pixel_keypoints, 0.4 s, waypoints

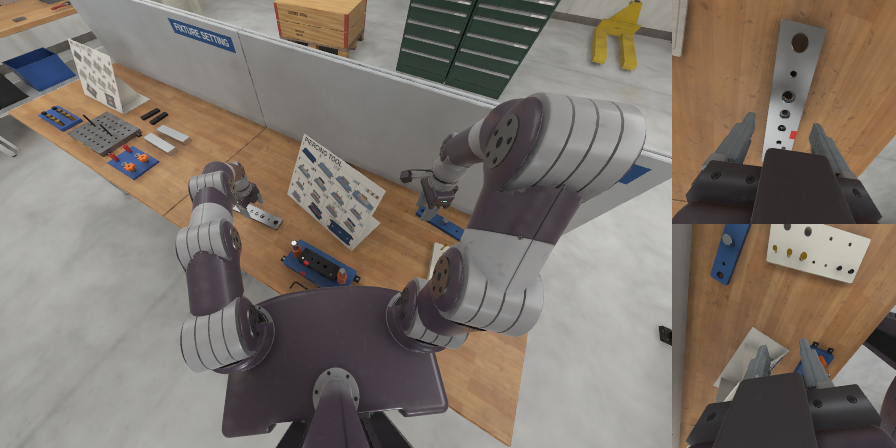R 261 -42 663, 0 50 87, 5 86 -50, 43. L -359 -70 974, 0 50 87, -44 78 -45, 78. Base. Camera 866, 0 -50 -86

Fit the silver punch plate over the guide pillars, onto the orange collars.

R603437500 L411460541414496538428472536 B500500500
